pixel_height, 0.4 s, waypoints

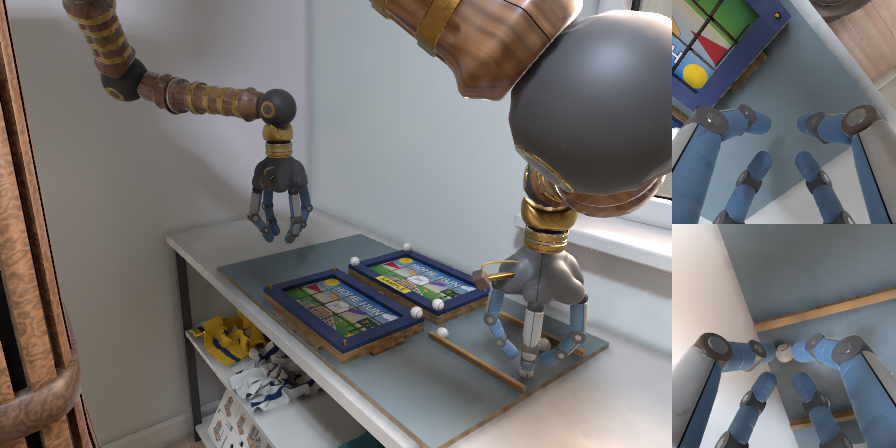R 312 431 671, 0 100 0, 42 0 91, 32, tips 0 -26 179, 25 0 179, 0 26 179, -25 0 178. L -124 362 1064, 0 100 0, -82 0 -58, 44, tips 0 32 179, 32 0 179, 0 -32 179, -31 0 178. Base. Camera 488, 0 31 95, 100 0 0

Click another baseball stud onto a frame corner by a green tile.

R526363033501500500492t500504500i494500499m500495500r504500500 L281231125500500500501i500500500m500499500r500500500 B500500500
